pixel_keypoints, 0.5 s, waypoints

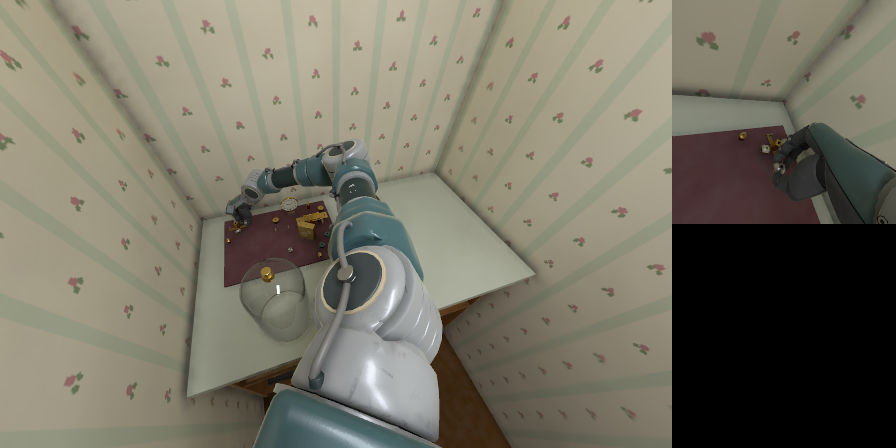R -337 -11 836, 0 68 74, -89 -34 31, 11, tips 15 33 124, 24 60 126, 6 58 125, -10 43 56, -22 42 51. Base. Head -73 49. Camera 694, 0 -66 -75

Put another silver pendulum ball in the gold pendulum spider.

R385458505398496505395491505t501511497i499493498m500497499r500499500l501499500 B500500500
